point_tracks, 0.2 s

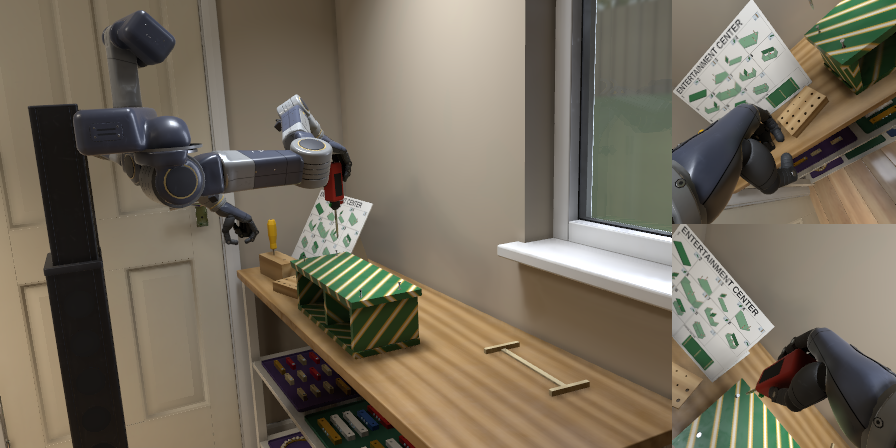R -14 -126 1679, 12 96 26, 72 -27 64, 37, tips 15 21 125, 21 72 126, 4 72 126, -13 72 122, -27 68 109. L -285 64 1793, 6 98 20, -92 13 -37, 8, tips 18 -30 107, 18 -64 108, 6 -43 74, -10 -40 66, -22 -39 59. Base. Camera 1330, -6 -98 -20
0: (324.8, 136.4, 1.648)
1: (322.8, 180.8, 1.661)
2: (337.3, 176.5, 1.697)
3: (0.015, 0.021, 0.125)
4: (0.021, 0.072, 0.126)
5: (0.004, 0.072, 0.126)
6: (-0.013, 0.072, 0.122)
7: (-0.027, 0.068, 0.109)
10: (237.0, 205.1, 1.770)
11: (235.9, 244.9, 1.788)
12: (245.1, 243.6, 1.799)
13: (0.018, -0.030, 0.107)
14: (0.018, -0.064, 0.108)
15: (0.006, -0.043, 0.074)
16: (-0.010, -0.040, 0.066)
17: (-0.022, -0.039, 0.059)
base: (0.000, 0.000, 0.000)

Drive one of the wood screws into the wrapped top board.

0: (323.8, 136.2, 1.652)
1: (323.8, 179.9, 1.670)
2: (334.5, 176.7, 1.696)
3: (0.016, 0.044, 0.119)
4: (0.020, 0.059, 0.123)
5: (0.004, 0.065, 0.124)
6: (-0.013, 0.070, 0.121)
10: (236.5, 205.4, 1.773)
11: (235.6, 245.1, 1.792)
12: (244.7, 243.7, 1.802)
13: (0.017, -0.030, 0.107)
14: (0.018, -0.063, 0.108)
15: (0.006, -0.044, 0.074)
16: (-0.010, -0.040, 0.065)
17: (-0.021, -0.039, 0.059)
